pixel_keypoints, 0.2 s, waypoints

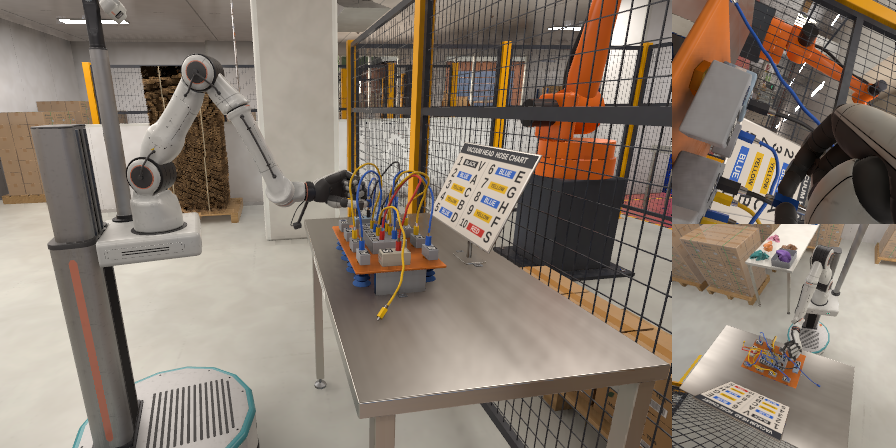R 114 -67 1304, 92 28 -27, 37 -43 83, 0, tips 20 51 154, 26 78 158, 9 64 88, -14 62 79, -31 59 71. Base. Camera 1368, -1 -96 -28

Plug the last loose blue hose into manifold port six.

R497444491531460499533456500t504515494i503485491m500500501r500500500l500500500 B500500500
